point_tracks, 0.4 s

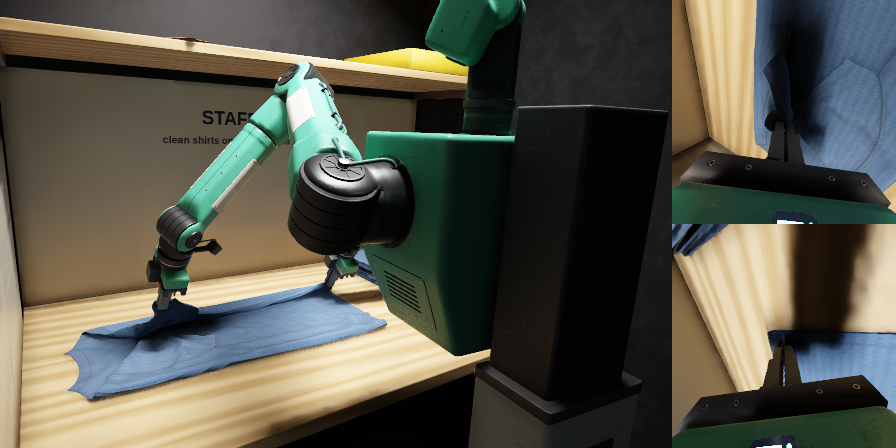R -18 166 1339, -33 74 59, 44 67 -60, 4. L -384 173 1018, -36 79 50, 45 62 -65, 2. Base. Camera 493, 4 -98 -21
0: (342.8, 251.2, 1.268)
1: (327.2, 277.0, 1.346)
2: (330.7, 283.1, 1.332)
10: (171.7, 260.5, 0.959)
11: (162.7, 304.7, 1.011)
12: (160.7, 297.4, 1.026)
base: (0.000, 0.000, 0.000)

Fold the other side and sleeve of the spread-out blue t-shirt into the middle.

0: (346.8, 258.6, 1.252)
1: (329.7, 281.0, 1.336)
2: (332.6, 286.6, 1.326)
10: (177.4, 280.7, 0.931)
11: (167.1, 321.3, 0.991)
12: (164.3, 313.7, 1.002)
